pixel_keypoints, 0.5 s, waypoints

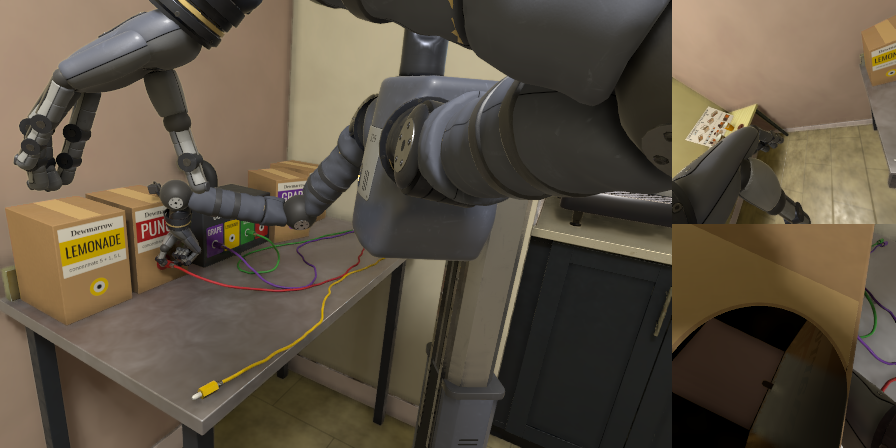R -445 112 1077, -51 86 5, 43 20 88, 10, tips 14 30 108, 18 63 109, 7 45 62, -10 43 56, -22 42 51. L -182 -42 359, -8 95 30, 99 5 10, 96, tips 15 12 123, 21 -106 124, 4 -106 125, -13 -107 122, -28 -104 102. Base. Camera 523, 8 -95 -30

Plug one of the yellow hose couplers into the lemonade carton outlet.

R362510486330563489342565496t502496499i499506499m500499510r500497507l501498506 L283206500t500500500 B500500500
